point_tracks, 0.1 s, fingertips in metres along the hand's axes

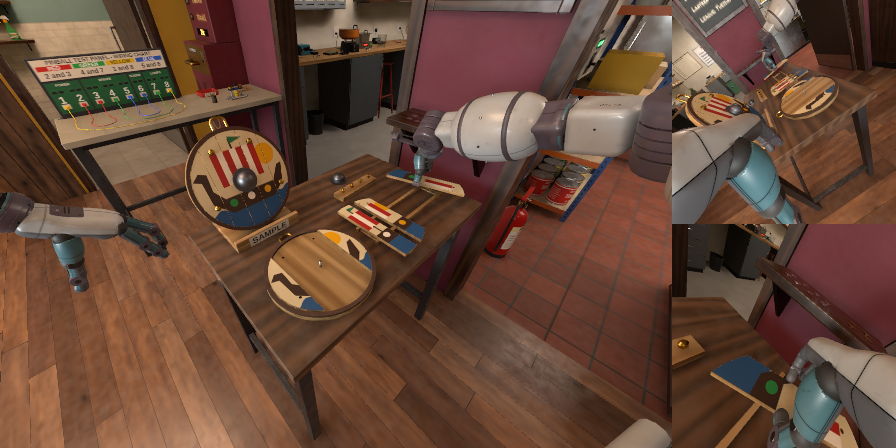R 304 -161 932, 1 75 66, 48 -58 65, 29, tips 24 24 135, 25 92 135, 9 55 83. L -439 87 530, 0 76 66, -77 42 -49, 119, tips 21 14 152, 30 -130 154, 6 -130 154. Base. Head -23 41. Camera 1383, 0 -76 -65
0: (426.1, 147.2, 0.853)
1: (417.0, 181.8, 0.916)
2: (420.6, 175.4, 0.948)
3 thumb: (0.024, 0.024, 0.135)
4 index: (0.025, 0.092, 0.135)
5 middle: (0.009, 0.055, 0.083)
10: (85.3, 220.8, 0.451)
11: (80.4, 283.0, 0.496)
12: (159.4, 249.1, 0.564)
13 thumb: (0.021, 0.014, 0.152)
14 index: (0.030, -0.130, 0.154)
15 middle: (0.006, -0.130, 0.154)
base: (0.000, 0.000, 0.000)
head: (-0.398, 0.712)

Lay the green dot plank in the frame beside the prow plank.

0: (417.4, 153.6, 0.822)
1: (410.5, 188.1, 0.888)
2: (410.3, 182.9, 0.913)
3 thumb: (0.025, 0.035, 0.132)
4 index: (0.026, 0.082, 0.132)
10: (85.8, 220.7, 0.452)
11: (80.7, 282.9, 0.497)
12: (159.6, 249.1, 0.564)
head: (-0.397, 0.711)
